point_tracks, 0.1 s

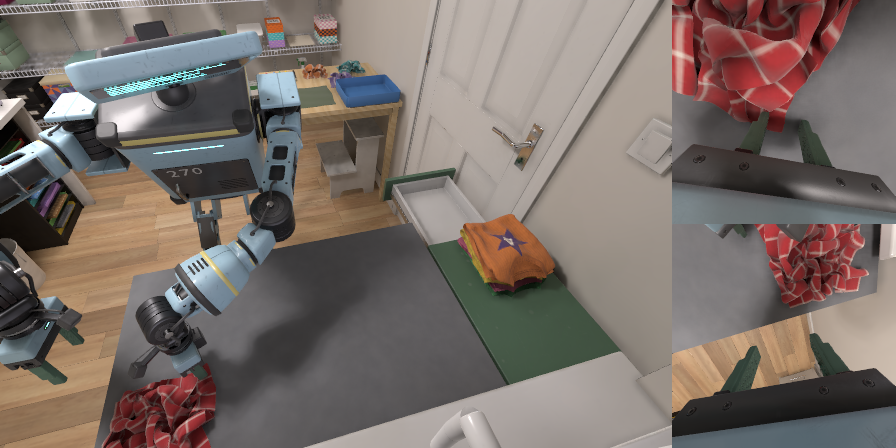R -527 263 609, 3 77 64, 21 62 -76, 70. L -332 340 748, 5 74 67, -60 -51 61, 42. Base. Camera 1553, 0 -69 -73
0: (25.6, 322.6, 0.533)
1: (75.8, 336.9, 0.643)
2: (55.5, 380.2, 0.575)
10: (177.2, 340.5, 0.667)
11: (192.8, 354.5, 0.767)
12: (201.4, 375.0, 0.729)
base: (0.000, 0.000, 0.000)

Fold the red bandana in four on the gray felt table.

0: (25.4, 322.8, 0.532)
1: (75.8, 337.1, 0.643)
2: (55.4, 380.4, 0.575)
10: (177.9, 341.4, 0.668)
11: (193.9, 356.2, 0.766)
12: (201.9, 375.5, 0.730)
